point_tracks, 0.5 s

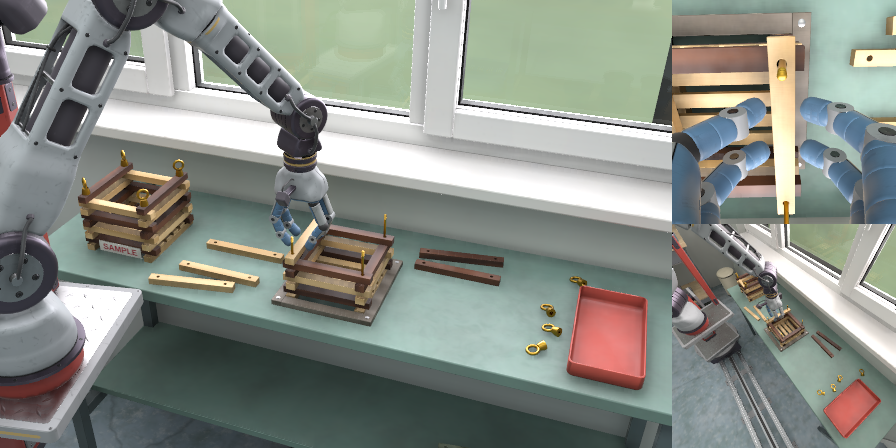R -63 22 1430, 0 85 53, -94 -18 29, 24, tips 19 -20 146, 18 20 146, -18 20 146, -18 -20 146. Base. Camera 1584, 0 -86 -52
0: (299.9, 178.8, 1.367)
1: (312.6, 236.9, 1.423)
2: (291.0, 232.7, 1.436)
3: (0.019, -0.020, 0.146)
4: (0.018, 0.020, 0.146)
5: (-0.018, 0.020, 0.146)
6: (-0.018, -0.020, 0.146)
base: (0.000, 0.000, 0.000)

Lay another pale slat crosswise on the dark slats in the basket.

0: (266.4, 156.9, 1.398)
1: (274.8, 218.0, 1.444)
2: (264.4, 208.1, 1.476)
4: (0.018, 0.020, 0.147)
5: (-0.018, 0.021, 0.146)
6: (-0.018, -0.020, 0.147)
